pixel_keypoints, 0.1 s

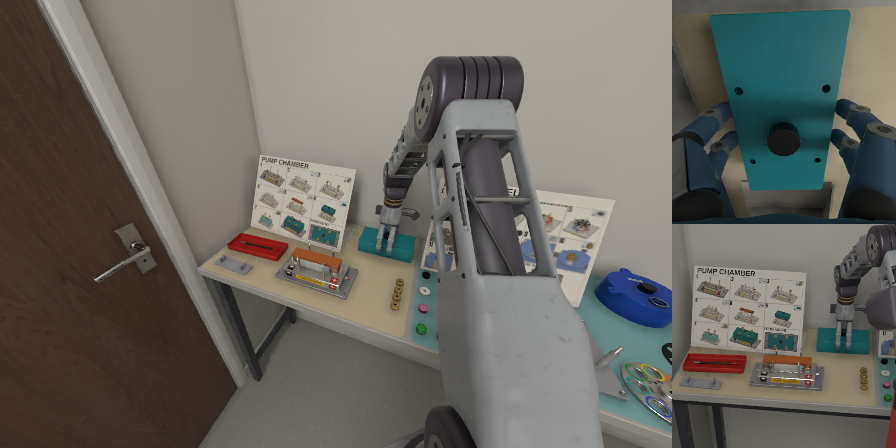R 188 60 830, 0 84 54, -38 51 -78, 105, tips 18 -60 147, 18 61 147, -18 60 147, -18 -60 147. Base. Head -18 33. Camera 541, 0 -84 -54

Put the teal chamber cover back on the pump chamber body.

R554482501553511494546537509t500509500i500493500m500496500r500504500 B500500500 E501500
